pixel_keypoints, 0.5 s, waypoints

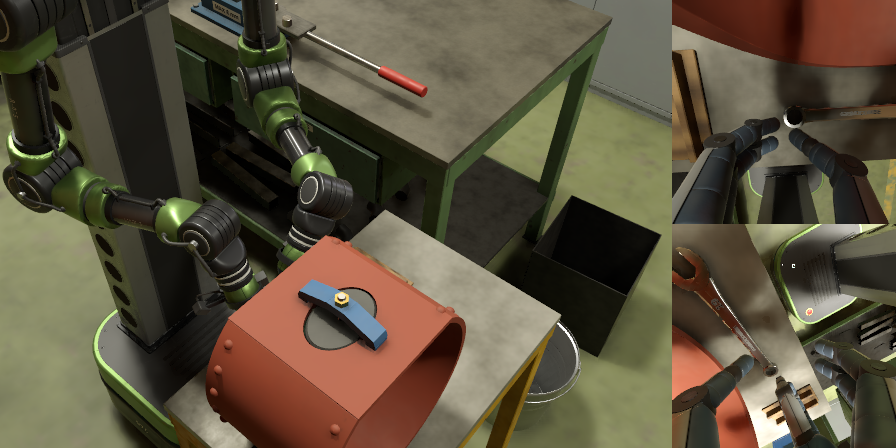R -148 159 1321, 7 43 90, -48 -78 41, 67, tips 0 -42 146, 12 41 147, -12 41 147. L -55 151 1391, 8 75 66, -76 47 -45, 10, tips 0 14 145, 12 -13 146, -12 -13 147. Base. Camera 1169, 1 -68 -73

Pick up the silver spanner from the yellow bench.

R416601517436679502411634507t500500500i500500500m500500500 L463549500463624499477609501t500500500i500500500m500500500 B500500500
